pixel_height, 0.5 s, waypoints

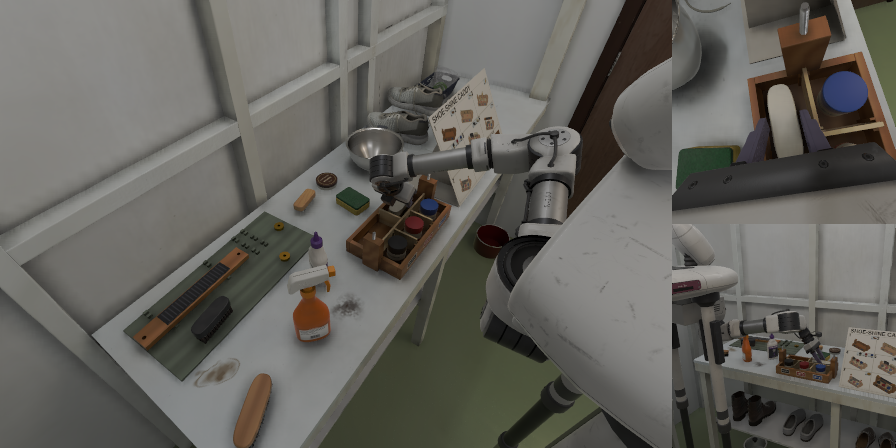R 176 731 839, 33 83 45, 80 0 -59, 44. Base. Camera 795, -2 70 71, 100 3 0

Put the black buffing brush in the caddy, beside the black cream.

R391181149501463501500 B500500500
